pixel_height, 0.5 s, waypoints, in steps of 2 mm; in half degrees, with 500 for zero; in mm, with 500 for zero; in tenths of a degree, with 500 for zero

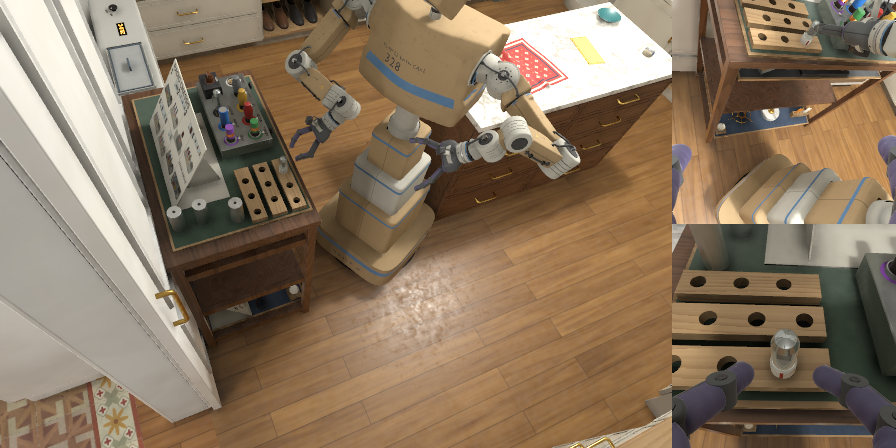R -36 1221 1043, -69 67 -27, -37 -1 93, 41, tips 0 -29 146, 0 28 147. L 337 1076 893, -70 67 24, -13 -44 89, 126, tips 0 75 146, 0 -74 147. Base. Camera 2224, 7 85 52, 100 -8 0

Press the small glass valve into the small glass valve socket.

R292153496500499499501t500501500i500500500 L415163574500500500500 B500500501
